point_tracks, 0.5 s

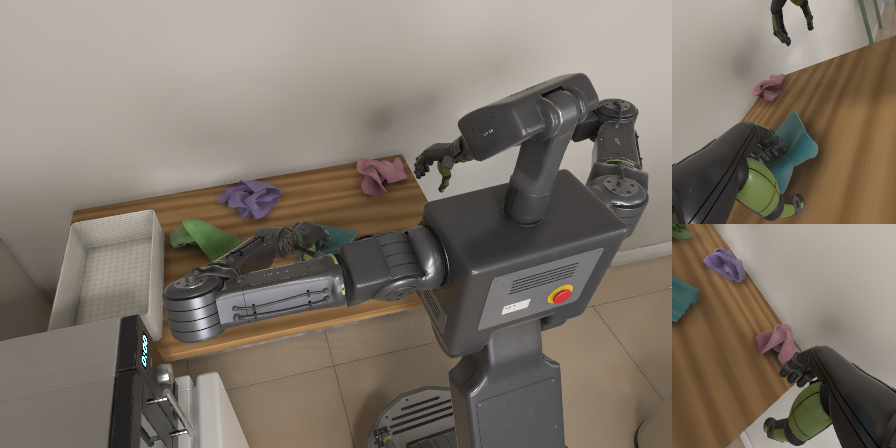R 253 -116 1300, -2 66 75, -68 -56 48, 57, tips 15 11 124, 21 83 126, 4 83 126, -12 83 122, -28 85 109. L -48 78 1228, 12 58 80, -45 75 -48, 58, tips 15 -10 125, 21 -83 126, 4 -83 125, -13 -83 122, -28 -85 109. Base. Camera 1863, -3 -71 -71
0: (437.9, 144.4, 1.210)
1: (441.2, 187.1, 1.281)
2: (419.0, 172.2, 1.318)
3: (0.015, 0.011, 0.124)
4: (0.021, 0.083, 0.126)
5: (0.004, 0.083, 0.126)
6: (-0.012, 0.083, 0.122)
7: (-0.028, 0.085, 0.109)
10: (308.1, 226.6, 1.131)
11: (308.7, 266.4, 1.209)
12: (323.1, 242.1, 1.246)
13: (0.015, -0.010, 0.125)
14: (0.021, -0.083, 0.126)
15: (0.004, -0.083, 0.125)
16: (-0.013, -0.083, 0.122)
17: (-0.028, -0.085, 0.109)
base: (0.000, 0.000, 0.000)

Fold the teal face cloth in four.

3: (0.015, 0.010, 0.125)
6: (-0.013, 0.083, 0.122)
10: (308.3, 226.2, 1.131)
11: (308.3, 266.5, 1.207)
12: (322.8, 242.4, 1.246)
16: (-0.012, -0.084, 0.122)
17: (-0.027, -0.086, 0.109)
